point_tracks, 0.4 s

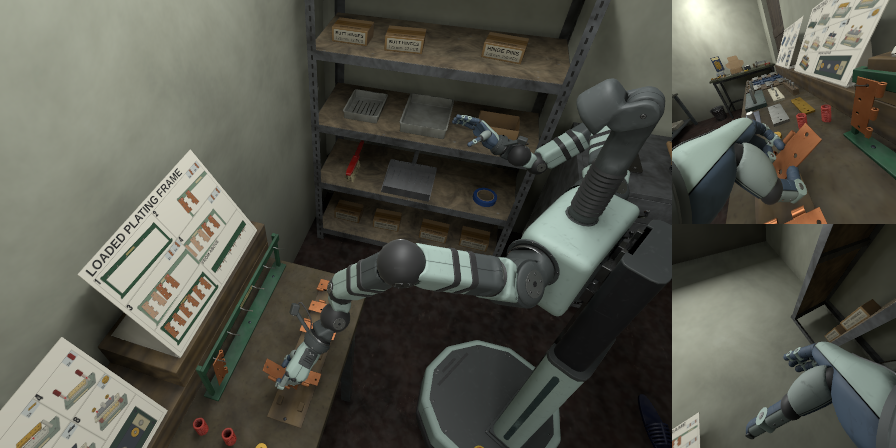R 393 -285 1322, -92 14 -36, -27 -90 34, 81, tips 13 -10 103, 18 89 104, 3 90 105, -11 90 102. L -135 364 1047, -59 51 63, 21 -65 73, 16, tips 14 -19 91, 14 -59 92, 5 -37 57, -9 -35 50. Base. Camera 1103, -1 -69 -73
0: (494.3, 127.6, 1.366)
1: (469.5, 143.5, 1.305)
2: (457.4, 116.4, 1.340)
3: (0.013, -0.010, 0.103)
4: (0.018, 0.089, 0.104)
5: (0.003, 0.090, 0.105)
6: (-0.011, 0.090, 0.102)
10: (306.2, 357.6, 0.972)
11: (281.4, 366.6, 1.060)
12: (276.8, 380.1, 1.034)
13: (0.014, -0.019, 0.091)
14: (0.014, -0.059, 0.092)
15: (0.005, -0.037, 0.057)
16: (-0.009, -0.035, 0.050)
base: (0.000, 0.000, 0.000)

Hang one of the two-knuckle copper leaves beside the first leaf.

0: (494.0, 127.6, 1.366)
1: (469.2, 143.6, 1.306)
2: (457.0, 116.4, 1.340)
10: (304.6, 351.9, 1.023)
11: (262.5, 343.9, 1.075)
12: (259.3, 351.8, 1.061)
13: (0.014, -0.021, 0.090)
14: (0.015, -0.054, 0.090)
15: (0.005, -0.037, 0.058)
